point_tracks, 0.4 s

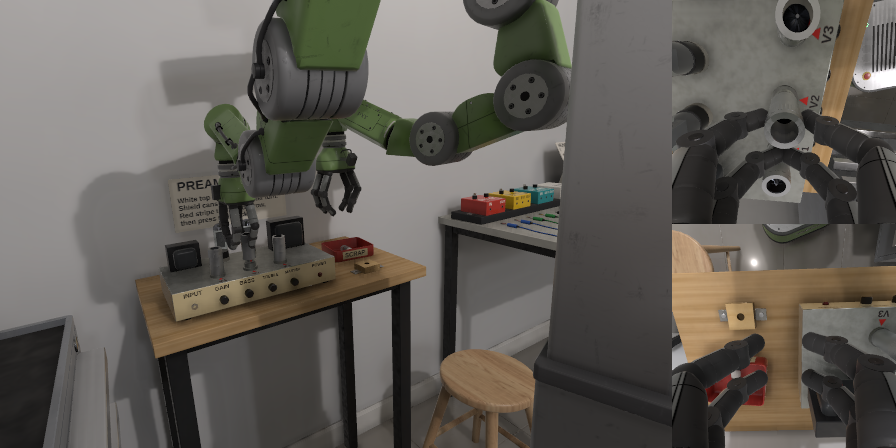R 3 -40 966, 5 97 23, -86 16 -49, 31, tips 18 -24 146, 18 23 147, -18 24 146, -18 -23 147. L -217 41 873, 5 97 23, 59 16 -79, 24, tips 19 20 146, 18 -20 146, -18 -6 146, -18 5 145. Base. Camera 366, -5 -97 -23
0: (333.8, 158.3, 0.939)
1: (344.9, 205.5, 0.979)
2: (327.4, 208.3, 0.954)
3: (0.018, -0.024, 0.146)
4: (0.018, 0.023, 0.147)
5: (-0.018, 0.024, 0.146)
6: (-0.018, -0.023, 0.147)
10: (233.3, 188.3, 0.845)
11: (242.9, 243.1, 0.856)
12: (235.3, 239.2, 0.891)
13: (0.019, 0.020, 0.146)
14: (0.018, -0.020, 0.146)
15: (-0.018, -0.006, 0.146)
16: (-0.018, 0.005, 0.145)
base: (0.000, 0.000, 0.000)

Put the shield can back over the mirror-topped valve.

0: (333.9, 158.3, 0.939)
1: (345.0, 205.5, 0.979)
2: (327.5, 208.3, 0.954)
3: (0.018, -0.023, 0.146)
10: (234.1, 191.2, 0.847)
11: (242.4, 245.1, 0.863)
12: (237.3, 242.4, 0.887)
13: (0.019, 0.009, 0.142)
14: (0.021, -0.004, 0.140)
15: (-0.018, 0.008, 0.139)
16: (-0.018, -0.010, 0.138)
